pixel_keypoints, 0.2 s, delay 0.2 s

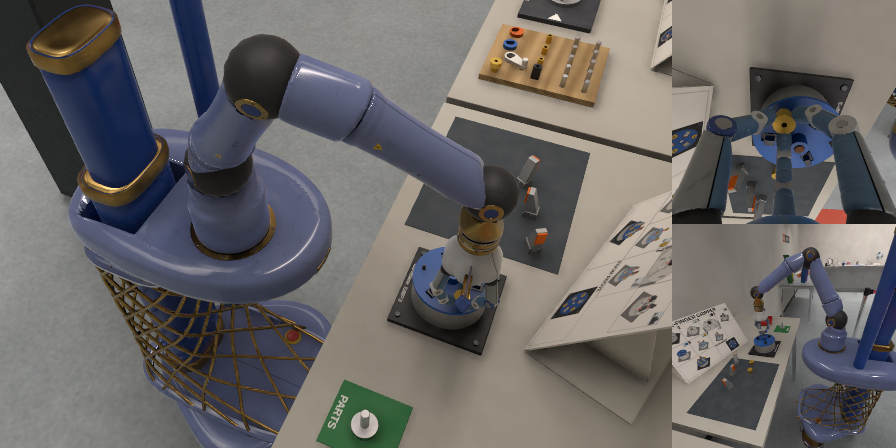R 205 116 1013, 2 62 78, -68 -57 47, 21, tips 0 -19 146, 17 9 146, -15 9 146. Base. Camera 1817, -2 -62 -78

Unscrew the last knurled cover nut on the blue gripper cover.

R636539500629622495620586505t500497500i503502500m496502500 B500500500
